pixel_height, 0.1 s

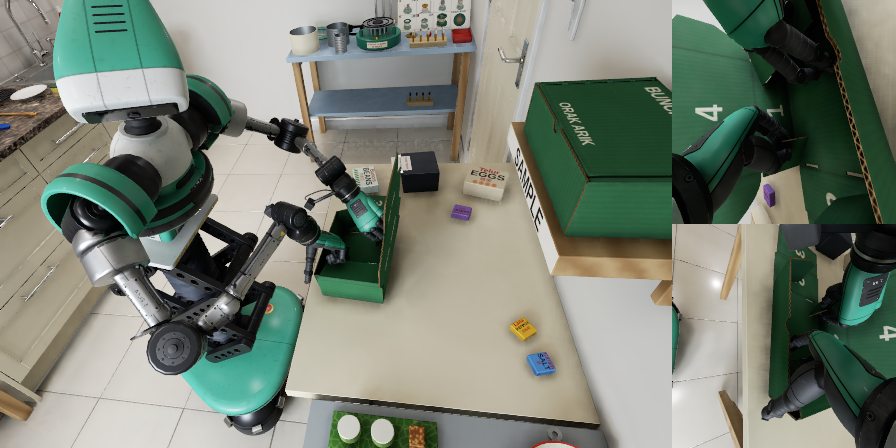R -112 739 615, -7 95 -29, 70 25 66, 96, tips 15 -12 123, 24 104 125, 6 105 125, -10 40 69, -21 39 59. L 37 734 723, 49 84 24, -29 -10 95, 0, tips 13 -39 123, 22 -53 125, 5 -49 125, -10 -43 56, -22 -42 51. Base. Camera 784, -8 69 72, 99 11 0

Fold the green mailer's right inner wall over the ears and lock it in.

R325267049501508500500t500500500i500502499m500501500r499500499l500500500 L379234044501500501500t498470485i498518491m500508496r500500500l501500500 B500500500
